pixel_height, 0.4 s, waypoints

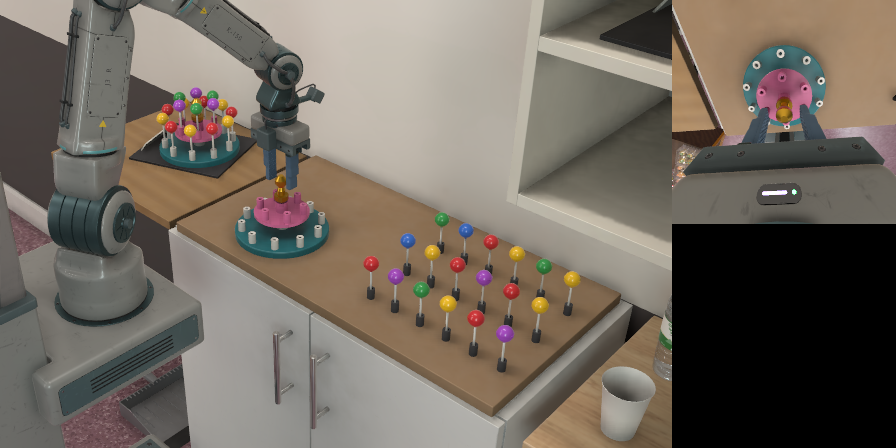R -94 832 1489, 0 100 1, 73 0 -68, 44. Base. Camera 976, 1 53 85, 100 -1 0

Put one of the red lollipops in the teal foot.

R290166182500500501500 B500500500
